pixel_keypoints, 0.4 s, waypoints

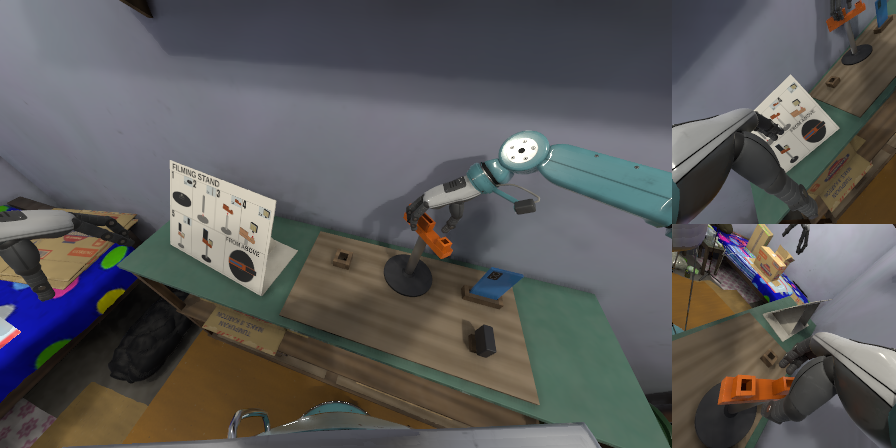R 226 6 540, 0 69 73, -98 -14 13, 56, tips 14 11 124, 21 83 126, 4 82 125. L -413 67 374, 1 69 73, -46 65 -61, 96, tips 15 12 123, 21 -106 124, 4 -106 125. Base. Camera 640, 0 -69 -73

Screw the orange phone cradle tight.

R607453531608514525573507527t500500500i501500500m500500500 L179480501211601498289522501 B500500500
